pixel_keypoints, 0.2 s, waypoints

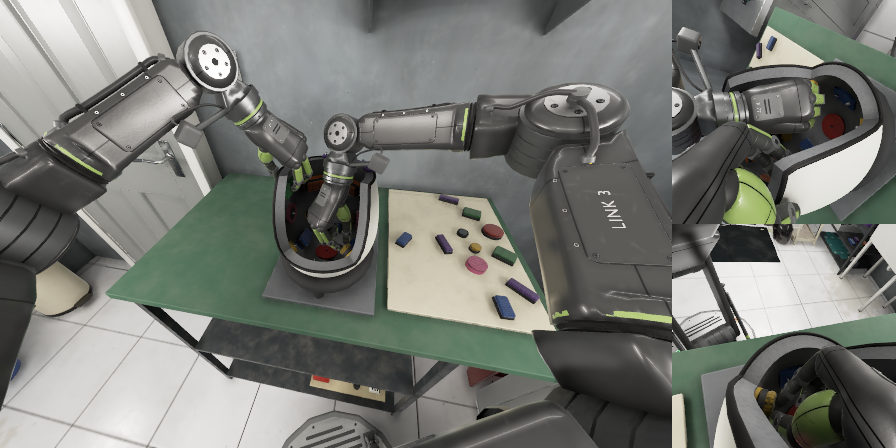R 14 41 498, 35 70 62, -76 60 -25, 0, tips 14 38 124, 16 58 126, 6 44 74, -10 40 66, -21 39 60. L -105 -95 478, -11 40 91, -95 -33 3, 26, tips 10 -24 123, 26 -65 126, 3 -64 126, -10 -43 56, -22 -41 51. Base. Camera 506, 0 -73 -68

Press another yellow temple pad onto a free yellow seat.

R488471499512527497505536497t502513496i503486495m500500497r500500497l500500498 L442368500441427500455435501t511447470i495525490m502526487r500501500l501501501 B500500500
